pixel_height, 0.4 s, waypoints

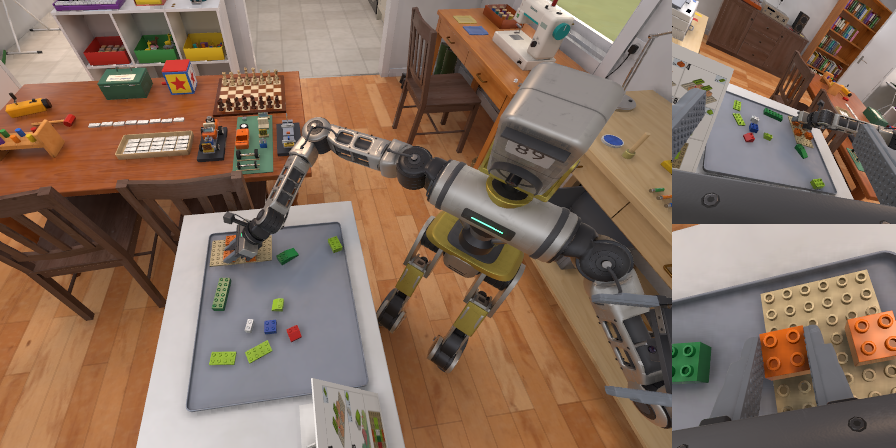R -315 829 522, -70 71 -9, -13 0 99, 30. L 389 439 137, -99 7 14, 11 -32 94, 110. Base. Camera 869, 1 79 61, 100 -2 0

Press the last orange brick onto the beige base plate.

R229256024500500499490 B500500500
